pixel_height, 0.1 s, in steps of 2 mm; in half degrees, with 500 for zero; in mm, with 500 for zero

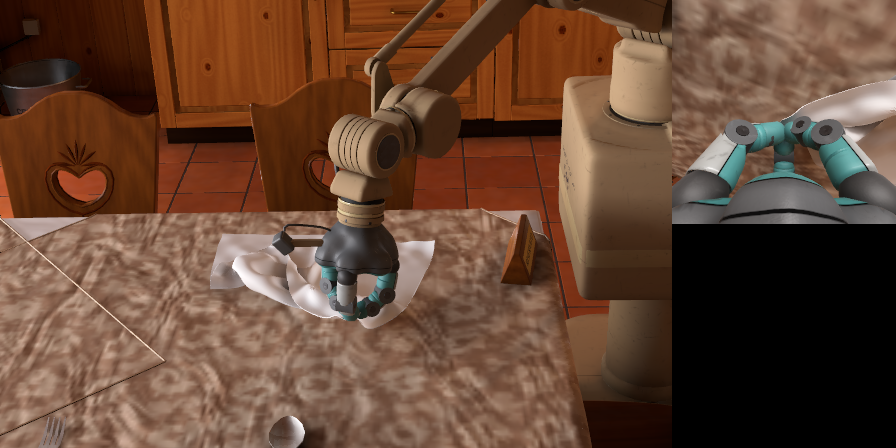R -19 782 1226, -13 97 -20, 24 23 94, 1, tips 0 -9 112, 9 5 112, -10 6 112. Camera 1603, -2 47 88, 100 5 0

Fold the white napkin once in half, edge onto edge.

R358307412498500501499t500507493i488493488m513492487
